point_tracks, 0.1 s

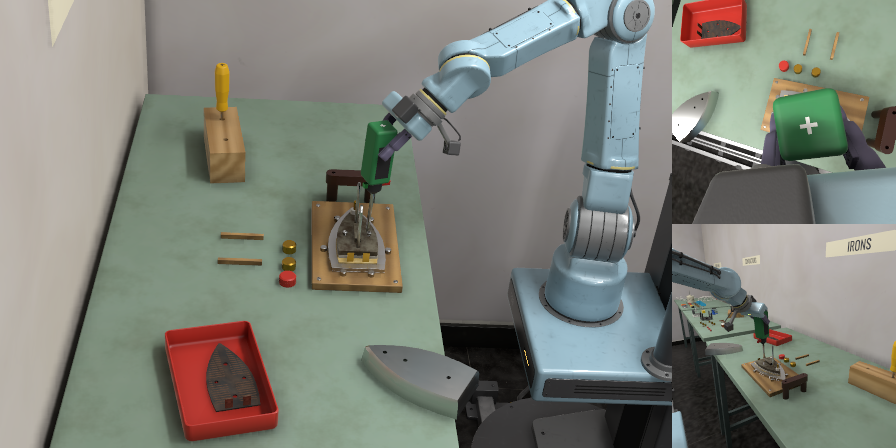R 84 -124 1854, -69 71 13, -42 -54 74, 41. Base. Camera 1165, 6 -83 -56
0: (433.0, 100.0, 1.838)
1: (392.0, 159.5, 1.831)
2: (376.0, 142.2, 1.876)
base: (0.000, 0.000, 0.000)

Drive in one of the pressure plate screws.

0: (431.4, 104.3, 1.842)
1: (389.8, 162.7, 1.839)
2: (376.3, 148.1, 1.877)
